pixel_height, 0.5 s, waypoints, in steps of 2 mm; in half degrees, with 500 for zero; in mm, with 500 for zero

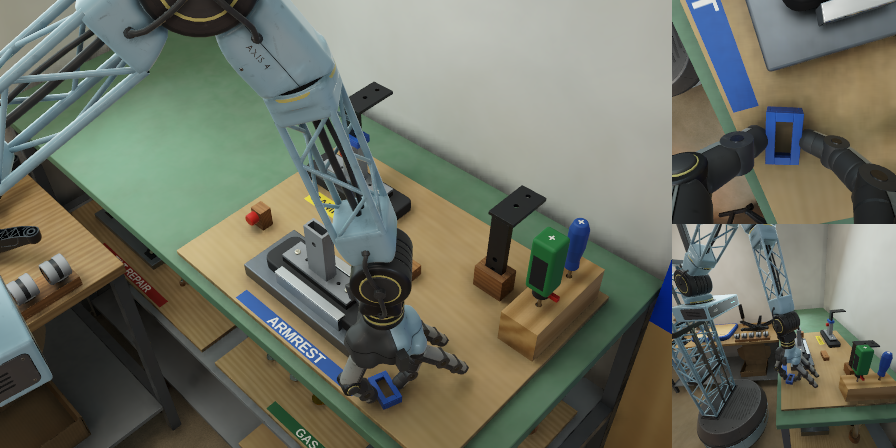R 15 1015 677, 0 100 0, 91 0 42, 27, tips 0 -27 175, 30 119 162, 0 23 177, -30 119 162. Camera 1872, -4 70 72, 100 6 0

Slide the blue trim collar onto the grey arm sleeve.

R381364450500500500485t500522491i500486510m500466484r500486510
